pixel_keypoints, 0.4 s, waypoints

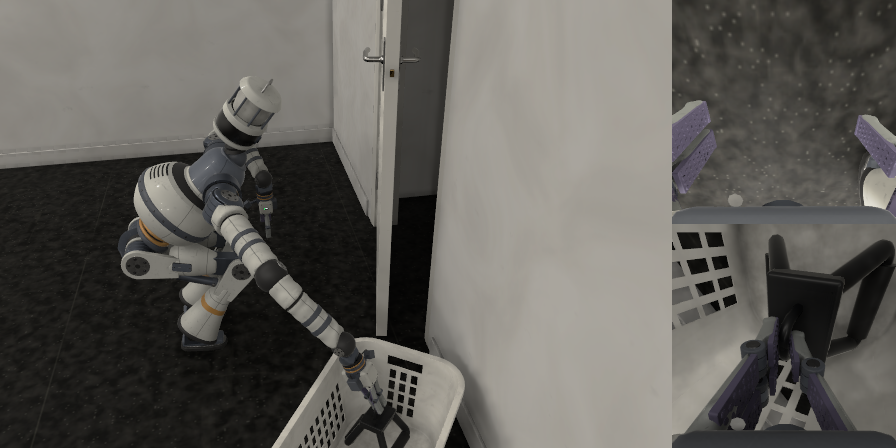R 119 518 1742, 43 82 38, -79 14 60, 9. L -284 21 2507, 1 85 52, 18 51 -84, 120. Camera 1533, -1 -85 -52

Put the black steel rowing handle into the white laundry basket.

R522731507542776508536776504 L429468500432519500429493500
